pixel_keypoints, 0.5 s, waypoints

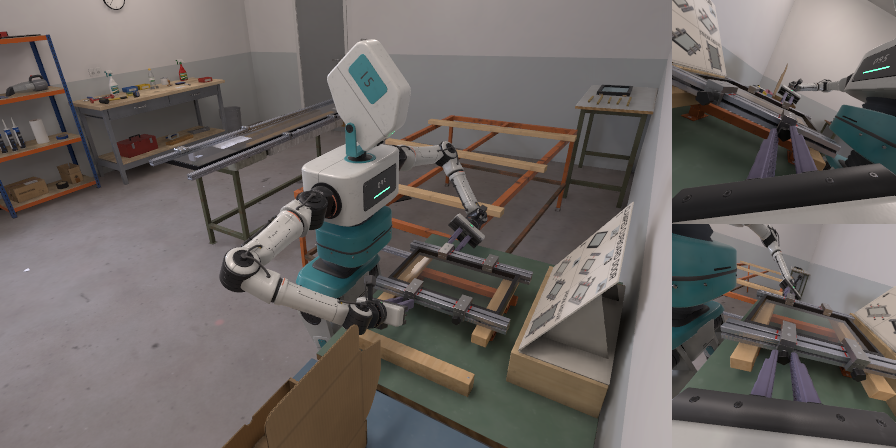R 199 227 1220, 58 0 82, 81 12 -57, 23. L 408 83 1481, -57 41 -71, -71 -68 18, 23. Base. Camera 880, -5 -88 -47

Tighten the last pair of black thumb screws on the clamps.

R565646486564606488573629510 L627512500608535509621532490 B500500500
